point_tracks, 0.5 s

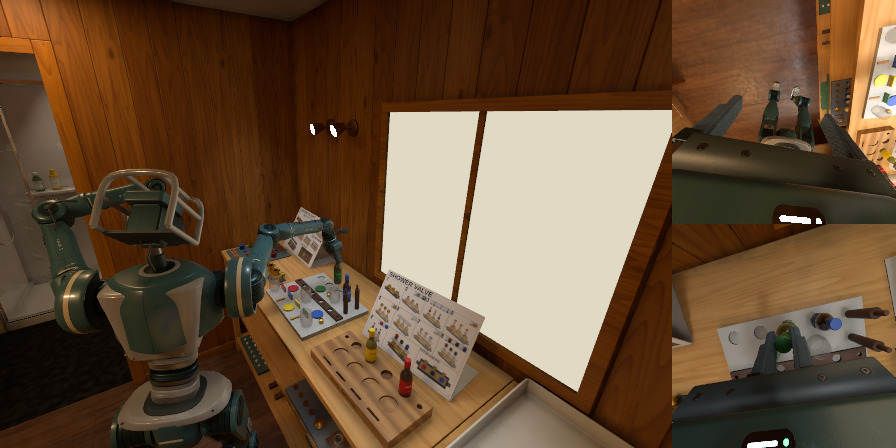R 11 176 1511, 29 82 49, 53 29 -80, 20. L -668 55 1193, 0 94 34, 99 -6 15, 110. Base. Camera 893, 0 -94 -34
0: (330.1, 239.2, 1.451)
1: (335.1, 256.8, 1.527)
2: (339.4, 259.8, 1.495)
10: (159.4, 207.8, 1.152)
11: (183.1, 235.9, 1.203)
12: (147.7, 238.0, 1.183)
base: (0.000, 0.000, 0.000)

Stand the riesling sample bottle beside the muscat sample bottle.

0: (326.0, 237.8, 1.351)
1: (332.6, 257.5, 1.418)
2: (334.9, 259.1, 1.402)
10: (159.2, 207.8, 1.151)
11: (182.9, 235.9, 1.202)
12: (147.5, 238.1, 1.182)
